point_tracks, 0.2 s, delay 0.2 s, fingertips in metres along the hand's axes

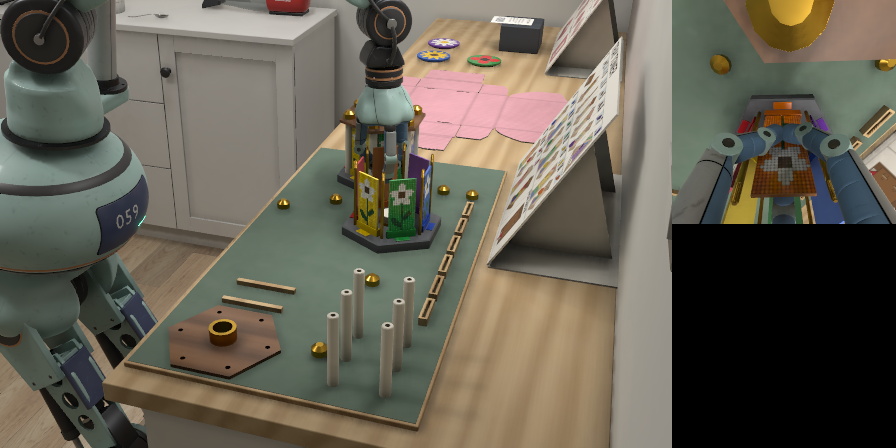R 81 -86 1339, 3 91 41, 94 11 -32, 1, tips 0 -8 146, 6 2 146, -9 4 147. Base. Camera 634, 0 -89 -46
0: (383.4, 101.1, 1.290)
1: (378.0, 170.9, 1.343)
2: (389.9, 172.0, 1.336)
3 thumb: (0.000, -0.008, 0.146)
4 index: (0.006, 0.002, 0.146)
5 middle: (-0.009, 0.004, 0.147)
base: (0.000, 0.000, 0.000)

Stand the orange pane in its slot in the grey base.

0: (383.1, 107.3, 1.295)
1: (377.9, 176.6, 1.348)
2: (389.6, 177.7, 1.341)
3 thumb: (0.000, 0.000, 0.142)
4 index: (-0.005, -0.002, 0.140)
5 middle: (0.003, -0.004, 0.139)
